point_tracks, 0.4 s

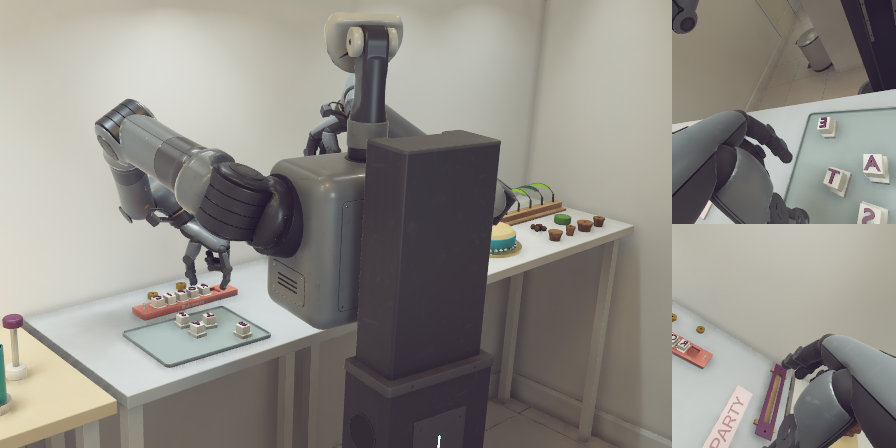R -26 -118 1892, -4 96 29, -57 -26 78, 96, tips 17 -13 122, 29 106 123, 6 107 125, -18 107 121. L -271 121 1852, -5 95 31, -99 -7 7, 31, tips 17 -13 123, 26 -79 125, 6 -43 75, -13 -40 67. Base. Camera 763, 4 -96 -29
0: (325.1, 114.7, 1.857)
1: (338.2, 175.0, 1.847)
2: (308.4, 163.6, 1.937)
3: (0.017, -0.013, 0.122)
4: (0.029, 0.106, 0.123)
5: (0.006, 0.107, 0.125)
6: (-0.018, 0.107, 0.121)
10: (208.7, 226.3, 1.815)
11: (196.6, 278.5, 1.854)
12: (220.2, 280.4, 1.851)
13: (0.017, -0.013, 0.123)
14: (0.026, -0.079, 0.125)
15: (0.006, -0.043, 0.075)
16: (-0.013, -0.040, 0.067)
base: (0.000, 0.000, 0.000)

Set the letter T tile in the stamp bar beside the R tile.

0: (325.3, 114.7, 1.856)
1: (338.4, 175.0, 1.846)
2: (308.5, 163.6, 1.936)
10: (208.7, 237.5, 1.795)
11: (200.4, 288.0, 1.847)
12: (217.1, 294.5, 1.816)
13: (0.016, -0.013, 0.123)
14: (0.026, -0.080, 0.124)
